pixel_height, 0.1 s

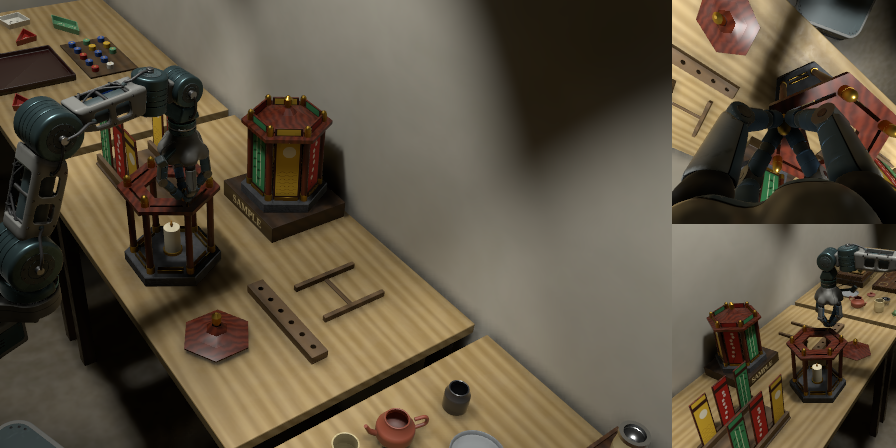R -262 998 1412, 0 100 -1, -45 0 89, 10, tips 0 -14 155, 14 0 157, 0 14 157, -14 0 157. Base. Camera 1269, 5 60 80, 100 -8 0

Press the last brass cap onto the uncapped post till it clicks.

R186190270500500499490t500524483i461500469m500460468r539500469 B500500500
